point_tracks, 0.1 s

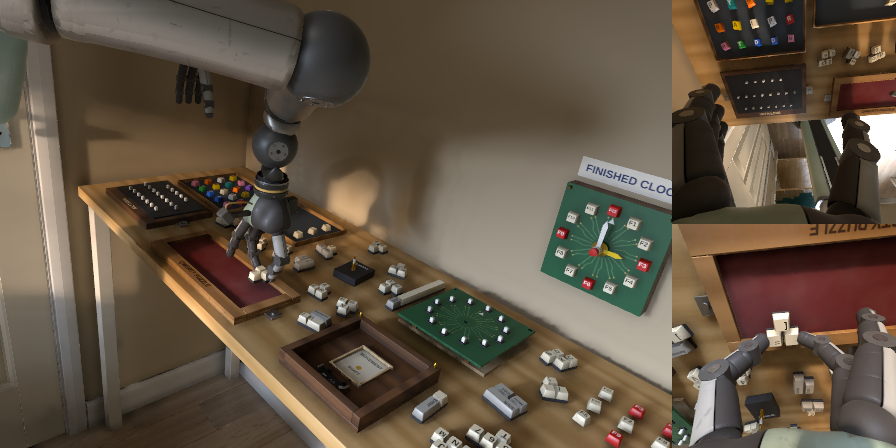R -134 79 939, -14 90 40, -65 -39 65, 29, tips 0 -25 145, 23 81 144, 0 22 146, -23 81 144. L -316 -276 1161, -12 91 39, 52 39 -76, 126, tips 0 76 145, 23 -74 147, 0 -74 147, -23 -74 147. Base. Camera 1317, 12 -91 -39
0: (268.4, 206.5, 0.890)
1: (270.4, 271.8, 0.923)
2: (255.8, 260.0, 0.955)
3: (0.000, -0.025, 0.145)
4: (0.023, 0.081, 0.144)
5: (0.000, 0.022, 0.146)
6: (-0.023, 0.081, 0.144)
10: (198.0, 47.7, 1.114)
11: (207.8, 109.5, 1.105)
12: (187.8, 96.3, 1.216)
13: (0.000, 0.076, 0.145)
14: (0.023, -0.074, 0.147)
15: (0.000, -0.074, 0.147)
16: (-0.023, -0.074, 0.147)
base: (0.000, 0.000, 0.000)

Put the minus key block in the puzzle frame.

0: (268.1, 211.0, 0.894)
1: (267.9, 274.1, 0.931)
2: (257.6, 265.8, 0.953)
3: (0.000, -0.015, 0.142)
5: (0.000, 0.009, 0.142)
10: (198.0, 47.8, 1.114)
11: (207.8, 109.6, 1.105)
12: (187.7, 96.3, 1.216)
base: (0.000, 0.000, 0.001)
